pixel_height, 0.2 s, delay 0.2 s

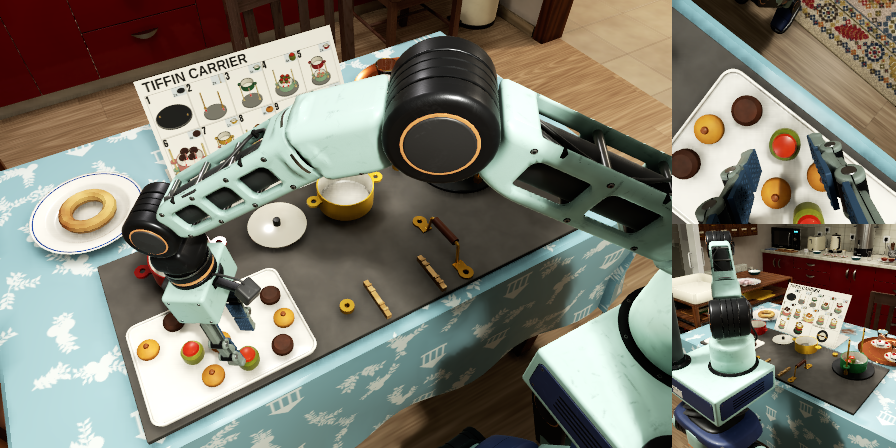R -167 726 388, 17 99 -2, -15 1 -99, 49. Base. Camera 829, -2 76 65, 100 2 0

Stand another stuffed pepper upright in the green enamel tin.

R239338098500500501500
